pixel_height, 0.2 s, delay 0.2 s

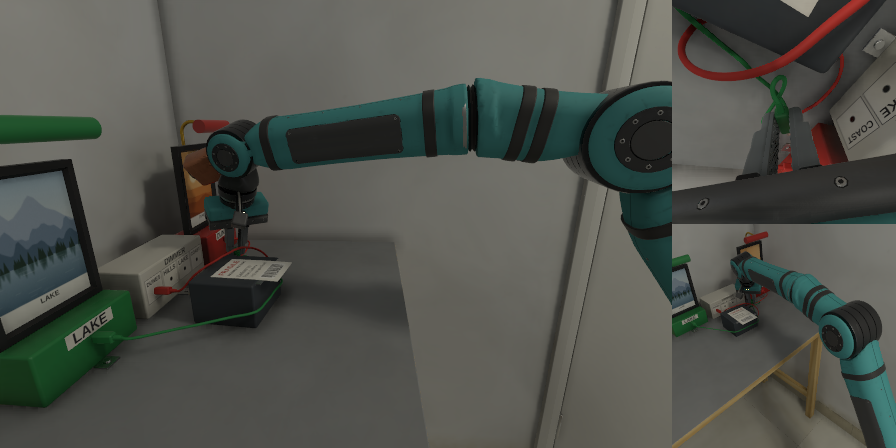R -214 244 661, -21 93 31, -86 -2 -51, 12. Camera 308, -1 28 96, 100 2 0

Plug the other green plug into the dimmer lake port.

R220251065502456502488
